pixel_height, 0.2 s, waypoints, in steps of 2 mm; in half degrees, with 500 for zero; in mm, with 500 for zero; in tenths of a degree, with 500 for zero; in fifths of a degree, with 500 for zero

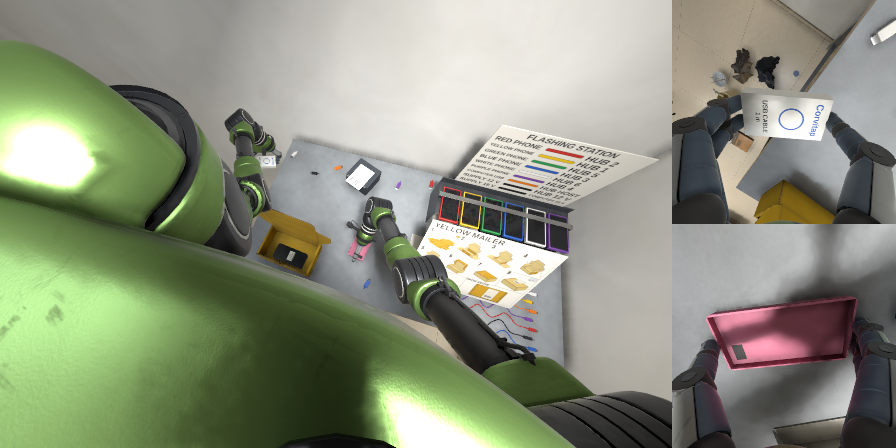R 114 983 293, 0 100 1, 49 -1 87, 126, tips 0 -81 142, 12 78 144, -12 79 144. L -308 871 628, -23 97 3, 96 22 16, 84, tips 0 52 145, 12 -49 147, -12 -48 146. Base. Head 30 69. Camera 1815, 0 93 36, 100 0 0

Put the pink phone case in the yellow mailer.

R362242416500500500498t500516505i500487504m500488504 L264160472500500500485t500482500i500513500m500515500 B500500500 E500500
